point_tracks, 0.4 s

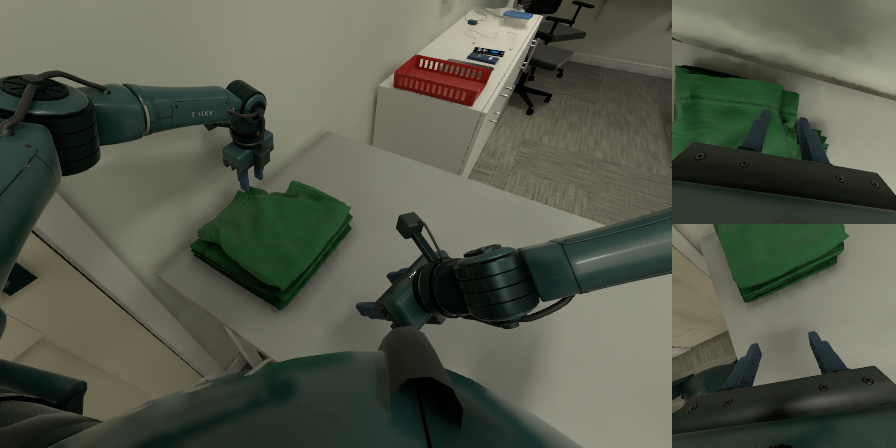R 71 110 474, -41 25 88, 70 -53 48, 67. L -203 -106 717, -17 58 80, 51 -64 57, 39. Base. Head 12 48. Camera 1358, 0 -67 -74
0: (431.1, 287.4, 0.369)
1: (361.3, 310.2, 0.453)
2: (395.6, 275.5, 0.495)
10: (247.4, 139.3, 0.621)
11: (258.9, 172.4, 0.734)
12: (242.5, 186.0, 0.700)
base: (0.000, 0.000, 0.000)
head: (0.209, 0.839)

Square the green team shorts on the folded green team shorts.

0: (431.1, 287.5, 0.369)
1: (361.3, 310.3, 0.453)
2: (395.5, 275.5, 0.495)
10: (247.4, 126.4, 0.596)
11: (260.4, 166.4, 0.705)
12: (241.0, 179.6, 0.665)
head: (0.210, 0.838)
